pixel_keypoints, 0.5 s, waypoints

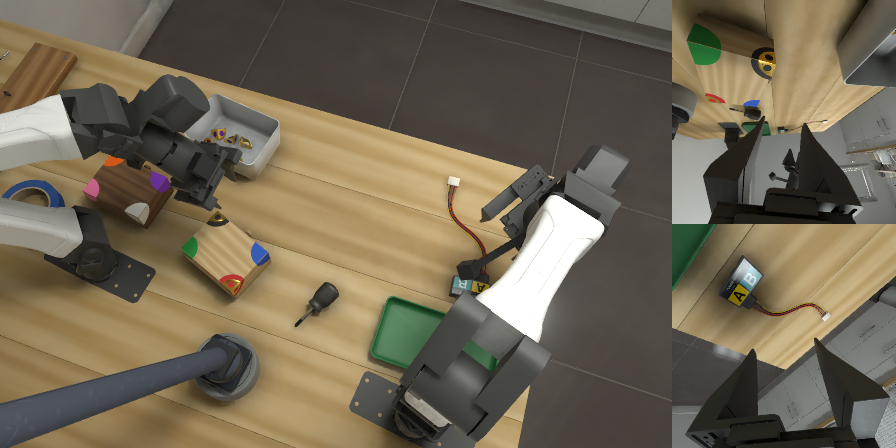R 258 23 870, 1 1 100, -64 -77 1, 75. L -184 -53 902, 60 44 67, 43 -88 19, 48. Camera 923, -1 -42 -91

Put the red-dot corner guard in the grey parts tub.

L351436480406511468366539475
